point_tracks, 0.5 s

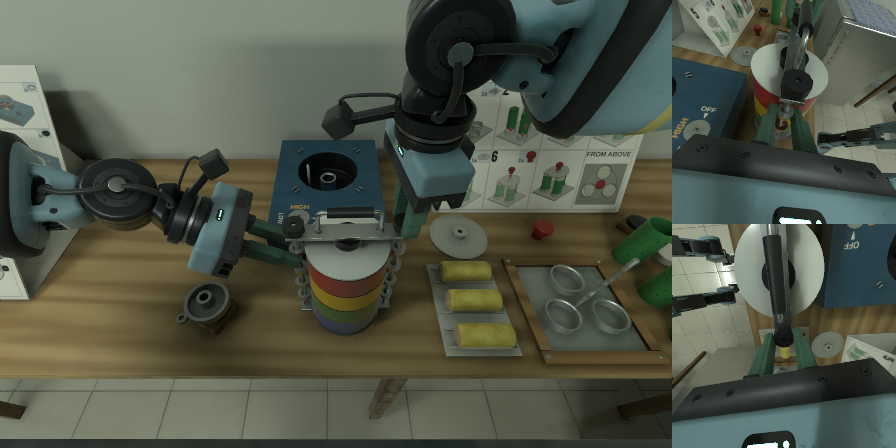R 87 -7 381, 1 64 76, -17 -75 64, 26. L -61 36 427, 86 32 40, 1 77 -63, 21. Base. Head 0 50. Camera 1323, 0 -64 -77
0: (426.4, 134.1, 0.289)
1: (411.2, 231.9, 0.366)
2: (399.7, 204.6, 0.396)
10: (202.9, 221.3, 0.379)
11: (290.4, 261.6, 0.414)
12: (292.8, 237.3, 0.440)
base: (0.000, 0.000, 0.000)
head: (0.001, 0.874)

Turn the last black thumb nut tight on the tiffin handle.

0: (426.1, 134.2, 0.289)
1: (398.3, 221.0, 0.378)
2: (410.3, 214.2, 0.385)
10: (202.8, 221.1, 0.379)
11: (290.9, 255.2, 0.421)
12: (292.1, 243.1, 0.434)
head: (0.002, 0.874)
